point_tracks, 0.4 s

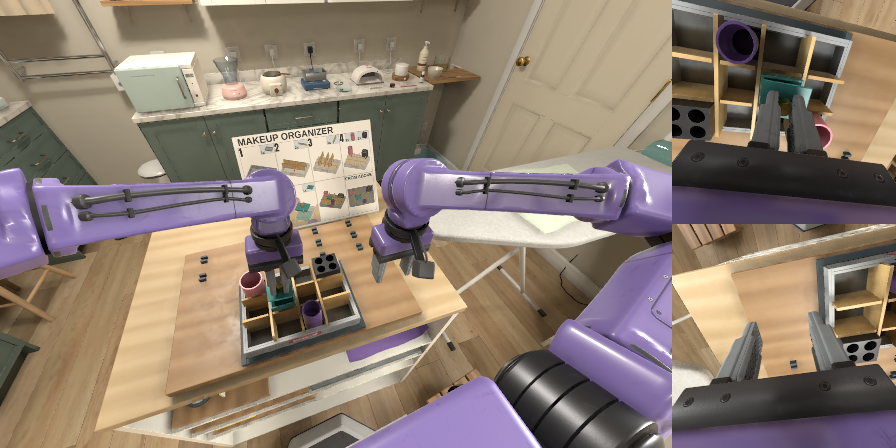R 112 94 494, 0 70 71, -96 21 -20, 52. L -116 125 498, -6 81 59, -95 14 -28, 14. Base. Camera 586, 0 -70 -71
0: (402.0, 228.9, 0.409)
1: (406.4, 265.1, 0.502)
2: (374.1, 273.9, 0.487)
10: (272.4, 239.4, 0.428)
11: (269.3, 286.2, 0.494)
12: (286.4, 282.6, 0.503)
base: (0.000, 0.000, 0.000)

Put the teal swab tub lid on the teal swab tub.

0: (401.8, 228.9, 0.409)
1: (406.3, 265.1, 0.501)
2: (374.0, 274.0, 0.487)
10: (274.1, 245.5, 0.441)
11: (274.3, 289.5, 0.509)
12: (284.0, 287.4, 0.515)
